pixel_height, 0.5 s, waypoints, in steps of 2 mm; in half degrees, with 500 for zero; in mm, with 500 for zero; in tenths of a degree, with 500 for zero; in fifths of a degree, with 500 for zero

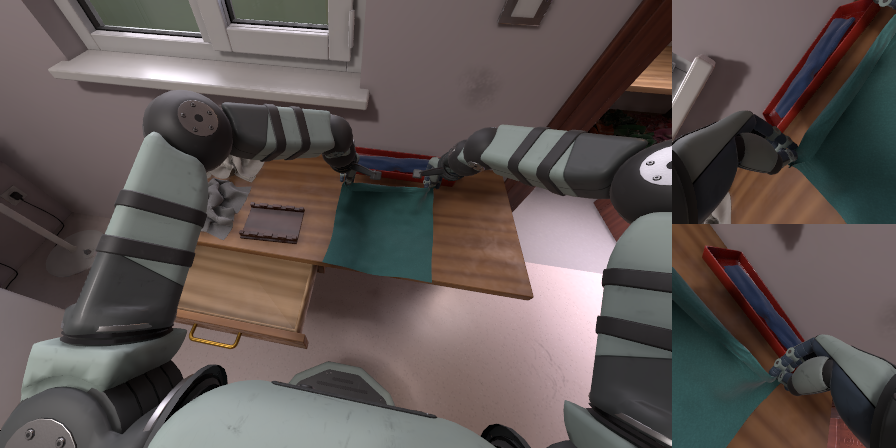R 253 517 483, -1 100 -3, 11 3 99, 0, tips 8 43 100, 19 38 102, 4 51 107, -11 41 102. L 38 518 505, -1 100 -2, -24 -2 -97, 0, tips 11 -35 103, 18 -43 106, 3 -43 105, -10 -38 103. Base. Head 10 55. Camera 1411, 0 82 57, 100 0 0

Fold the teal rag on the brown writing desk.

R425184433502500499500t508515491i497493496m500488494r500501500 L350178434503501500500t505477488i499517492m501508496r500499500 B500500500 E501498
